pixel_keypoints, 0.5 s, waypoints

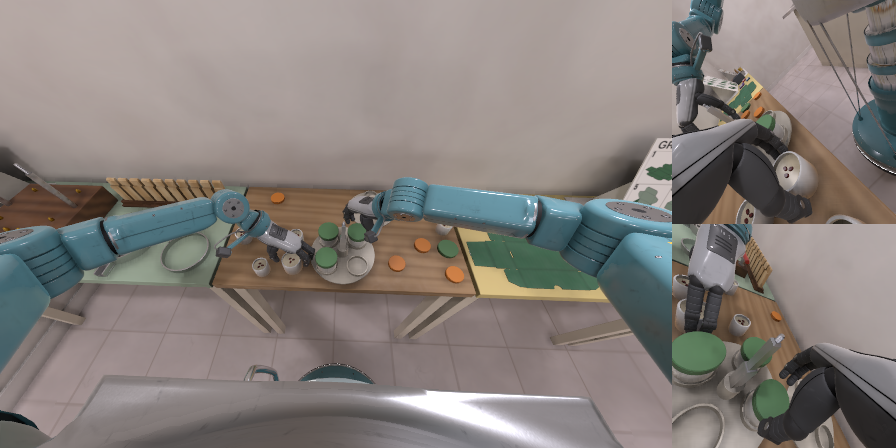R 62 11 624, 0 60 80, -58 -65 49, 61, tips 15 9 124, 21 85 126, 4 84 125. L -122 99 614, 0 60 80, -100 -7 5, 67, tips 15 -5 124, 21 -87 126, 4 -88 125. Base. Head 2 53. Camera 1373, 0 -60 -80

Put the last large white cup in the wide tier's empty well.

R525460498528516504513493492t500510500i500490500m500490500 L447516500443551499466554501t500488500i500512500m500512500
